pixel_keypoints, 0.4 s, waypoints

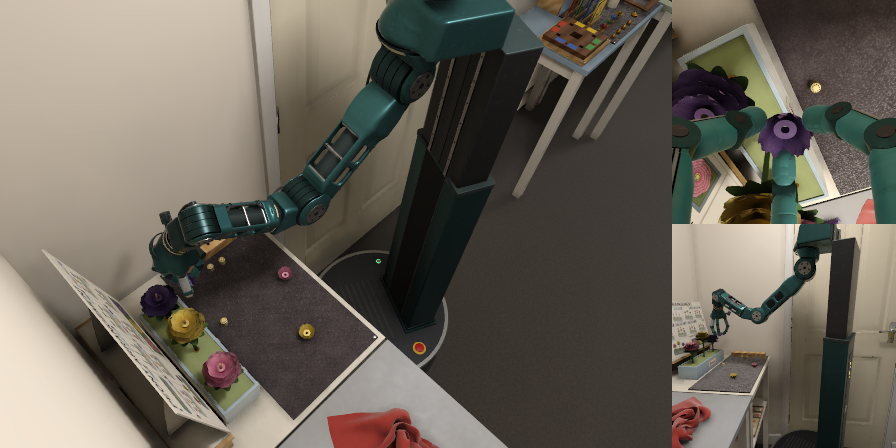R -335 124 1182, -4 57 82, 99 14 -5, 31, tips 0 -23 152, 21 12 152, -21 12 152. Base. Camera 1249, 5 -58 -81

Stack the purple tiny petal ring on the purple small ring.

R305550474311590476327594477t500506497i491495496m509494496
